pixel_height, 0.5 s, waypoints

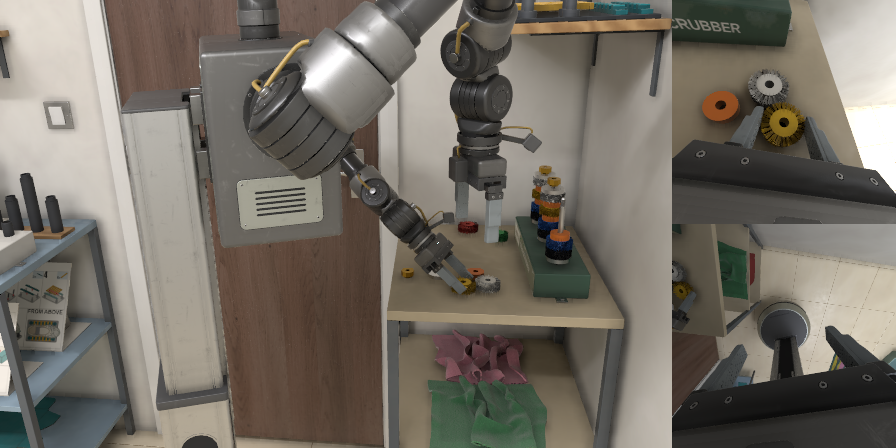R 218 372 975, 0 100 0, 20 0 -98, 110. L 271 649 1313, 67 67 -32, -43 0 -90, 57. Base. Camera 670, -1 35 94, 100 4 0

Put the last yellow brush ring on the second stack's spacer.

R475221298 L463268053500499500490
